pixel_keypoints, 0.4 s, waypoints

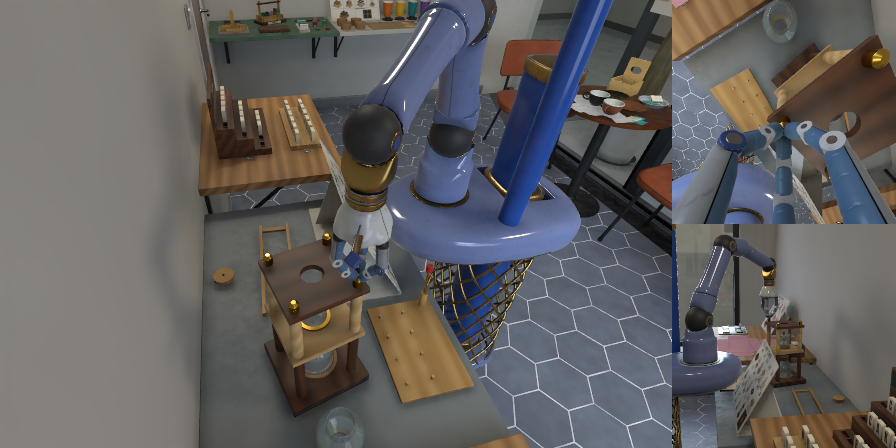R 38 79 644, -3 76 65, -74 -45 50, 4, tips 0 -10 147, 8 5 147, -9 5 146. Base. Camera 815, 2 -77 -64

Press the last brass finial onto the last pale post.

R526494513528582510515568513t500500500i501500500m500500499
